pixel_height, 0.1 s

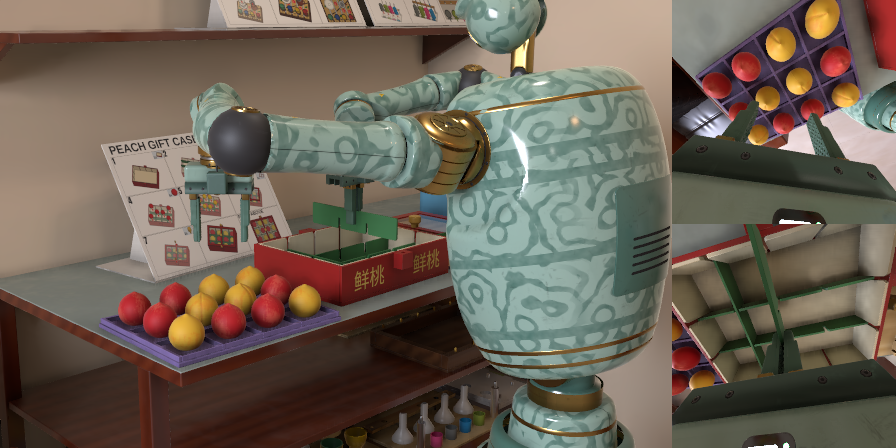R 36 400 1797, 0 100 0, 70 0 72, 3. L -194 364 1506, 0 100 1, 100 0 0, 68. Base. Camera 523, 0 22 97, 100 0 0

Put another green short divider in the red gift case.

R353217122499500499497 L220233159 B500500500
